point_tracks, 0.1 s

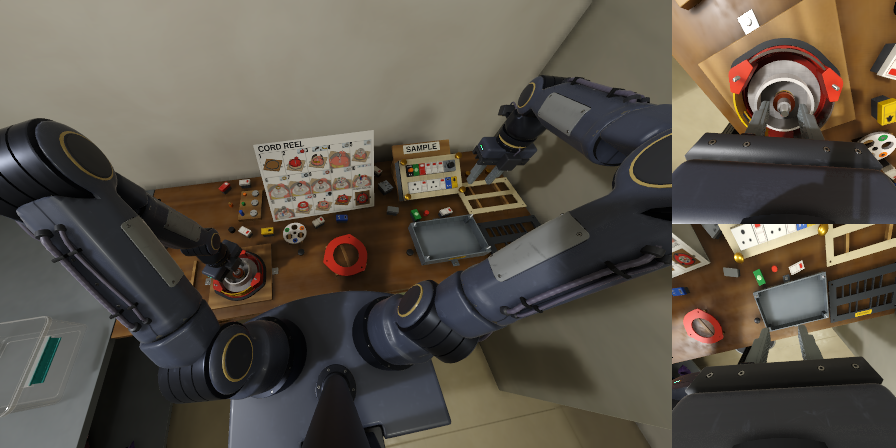R 396 -124 613, 0 50 86, 100 1 0, 40. L -332 155 743, 0 50 87, 35 -81 47, 41. Base. Camera 1587, 0 -50 -87
0: (509.2, 142.1, 0.509)
1: (468.6, 177.7, 0.613)
2: (490.6, 177.9, 0.613)
10: (218.5, 256.5, 0.638)
11: (239.9, 261.6, 0.757)
12: (229.6, 278.3, 0.728)
base: (0.000, 0.000, 0.000)

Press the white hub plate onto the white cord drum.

0: (509.4, 142.2, 0.509)
1: (468.8, 177.8, 0.612)
2: (490.7, 178.0, 0.612)
10: (215.7, 250.5, 0.614)
11: (238.2, 256.7, 0.732)
12: (227.5, 273.8, 0.704)
